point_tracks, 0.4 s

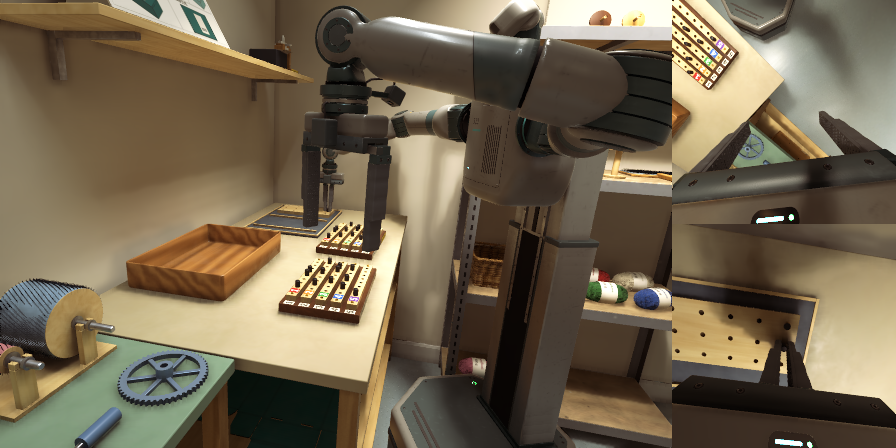R -38 -71 1837, -5 96 26, 97 11 -21, 11. L 3 8 596, -5 96 26, 64 23 -74, 128. Base. Camera 1229, 5 -96 -26
0: (328.0, 181.5, 1.806)
1: (323.4, 207.2, 1.840)
2: (330.0, 207.8, 1.834)
10: (341.7, 146.4, 0.565)
11: (372.4, 241.9, 0.542)
12: (308.0, 217.3, 0.651)
base: (0.000, 0.000, 0.000)

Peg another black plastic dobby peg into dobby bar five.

0: (328.7, 169.1, 1.777)
1: (324.6, 195.5, 1.811)
2: (330.4, 196.1, 1.805)
10: (341.6, 146.4, 0.565)
11: (372.4, 241.8, 0.542)
12: (308.0, 217.2, 0.651)
